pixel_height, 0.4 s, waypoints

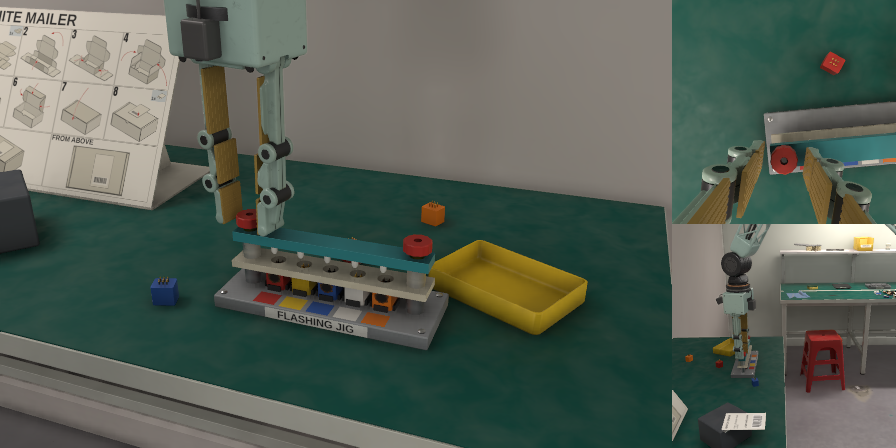R -99 305 712, 0 100 0, 83 0 -56, 47. Camera 416, 0 42 91, 100 1 0

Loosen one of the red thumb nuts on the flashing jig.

R248203110500500500472
